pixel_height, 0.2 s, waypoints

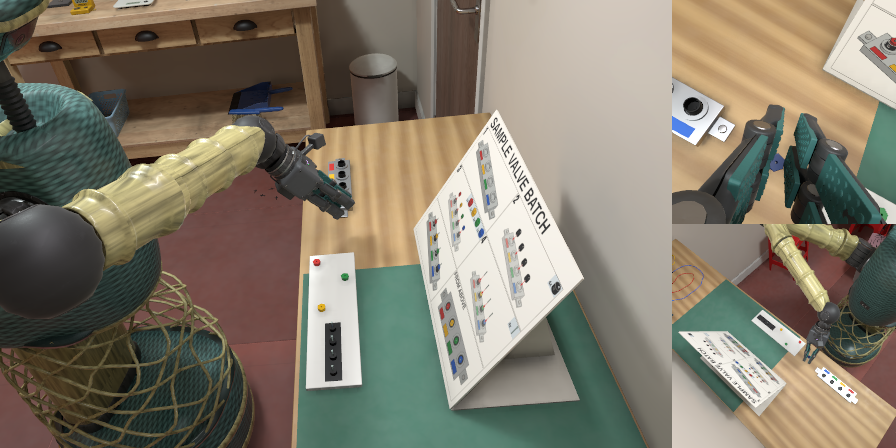R -64 680 889, 60 79 15, 25 -1 -97, 13. Base. Camera 766, -6 64 77, 99 10 0

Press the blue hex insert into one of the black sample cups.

R342177082501473499488 B500500500
